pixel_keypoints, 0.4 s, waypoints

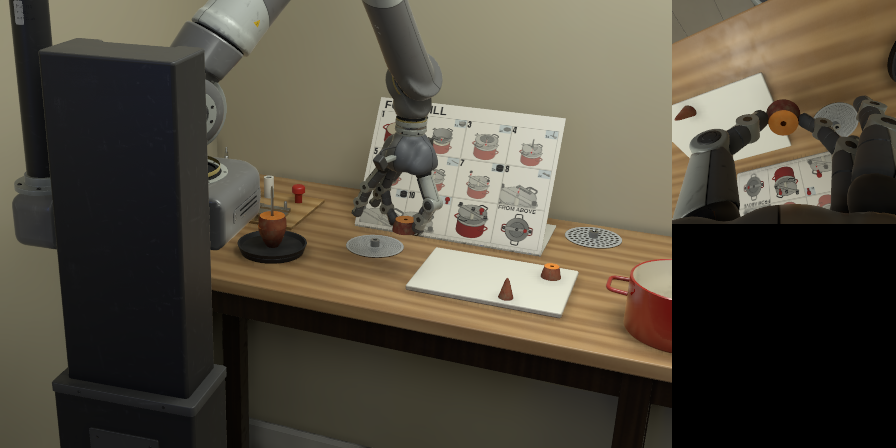R 135 -11 1861, -3 92 38, -72 -28 63, 39, tips 0 -33 176, 30 98 175, 0 29 178, -30 105 172. Base. Camera 791, 2 -93 -36

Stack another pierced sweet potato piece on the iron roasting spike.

R528366511534457513517449507t500507498i500496502m500488497r500497502
